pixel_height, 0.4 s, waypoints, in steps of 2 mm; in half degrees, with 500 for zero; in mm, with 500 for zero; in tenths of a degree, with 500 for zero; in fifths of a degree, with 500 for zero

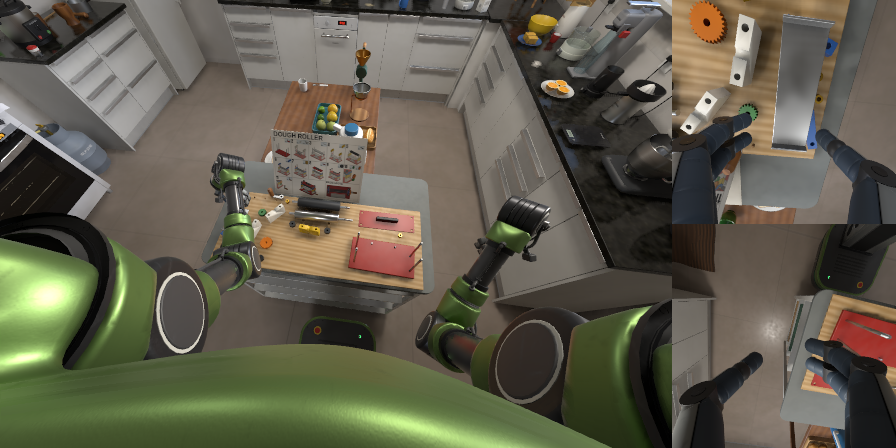R 491 662 267, 0 100 0, -99 0 -17, 46, tips 0 -32 145, 12 31 147, -12 31 147. L -421 791 529, 0 100 0, -99 0 13, 69, tips 0 44 145, 12 -43 146, -12 -43 146. Base. Head 8 62. Camera 1825, 0 88 47, 100 0 0

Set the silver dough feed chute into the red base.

R490247582500500500501t500500500i500500501m500500501 L231204517500501500498t500499500i500501500m500501500 B500500500
